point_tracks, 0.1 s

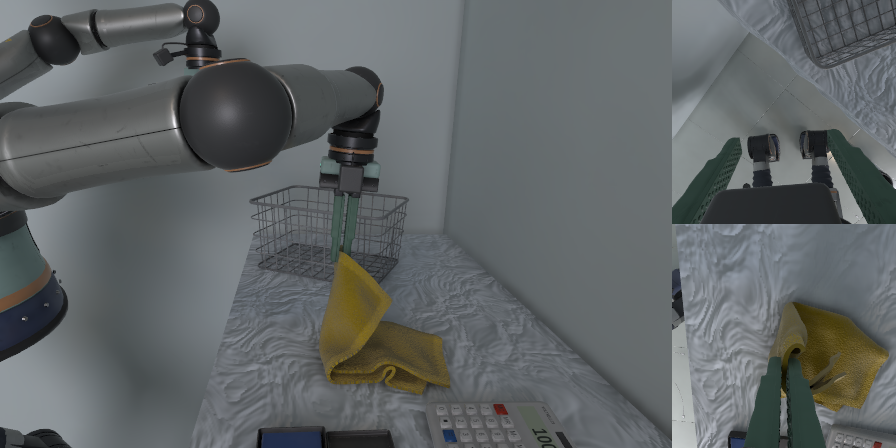R 7 43 678, -10 96 25, 99 8 7, 5. L -259 -168 924, -3 96 26, 76 19 -62, 80. Camera 361, 3 -96 -26
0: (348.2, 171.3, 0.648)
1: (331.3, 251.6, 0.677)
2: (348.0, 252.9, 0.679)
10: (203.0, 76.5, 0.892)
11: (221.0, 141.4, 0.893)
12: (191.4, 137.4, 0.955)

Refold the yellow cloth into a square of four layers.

0: (315.7, 175.5, 0.647)
1: (303.9, 256.2, 0.676)
2: (317.5, 256.8, 0.678)
10: (203.0, 76.6, 0.892)
11: (221.0, 141.4, 0.893)
12: (191.4, 137.5, 0.955)
